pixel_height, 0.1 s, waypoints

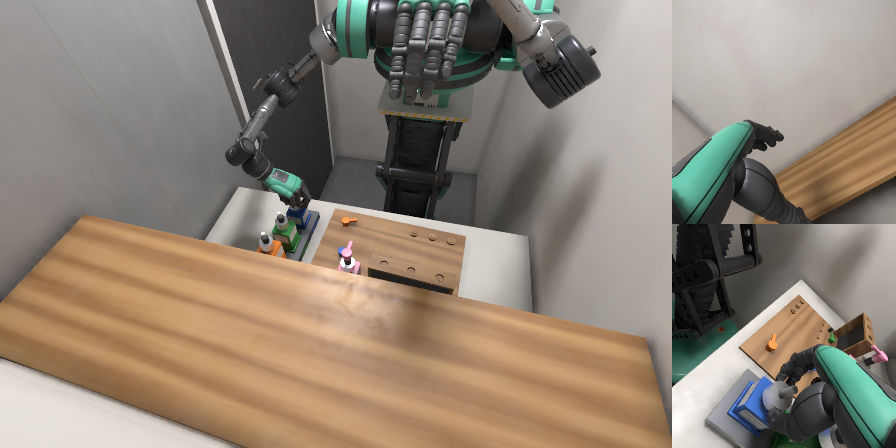R -180 734 667, 0 100 0, 98 0 -18, 33, tips 15 23 124, 23 71 125, 6 70 125, -10 41 66, -21 39 59. L 70 231 393, -14 87 -47, 24 49 83, 96, tips 15 12 123, 21 -106 124, 4 -106 125, -13 -107 122, -28 -104 102. Base. Camera 855, -6 78 62, 100 8 0

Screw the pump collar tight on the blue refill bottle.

R294201120500521500483t500510498i500496499m500496498r500500497l500500498 L405086624500500500500t500500500 B500500500
